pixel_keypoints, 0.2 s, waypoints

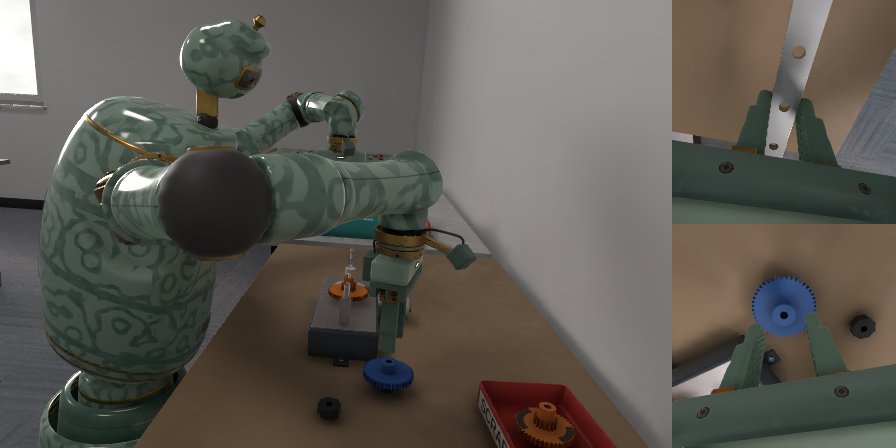R 77 153 661, -6 97 23, -34 20 -92, 38. L 6 -51 1124, -6 97 23, -100 -7 6, 24. Base. Camera 383, 5 -97 -23

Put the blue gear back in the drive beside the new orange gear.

R561544502558656502548682502 L504389500497465499506466501
